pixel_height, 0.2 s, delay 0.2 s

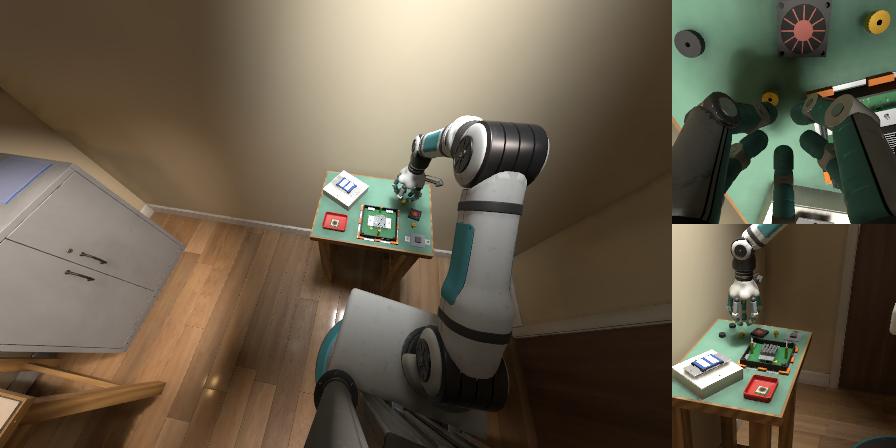R 291 750 585, 0 100 -1, -98 0 -19, 29, tips 0 -23 147, 22 -7 147, 13 18 146, -14 18 147, -21 -7 147. Camera 834, 0 86 51, 100 0 0

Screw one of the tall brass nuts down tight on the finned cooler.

R405194075500488500501t500500500i500500501m500500500r500501501l500500500
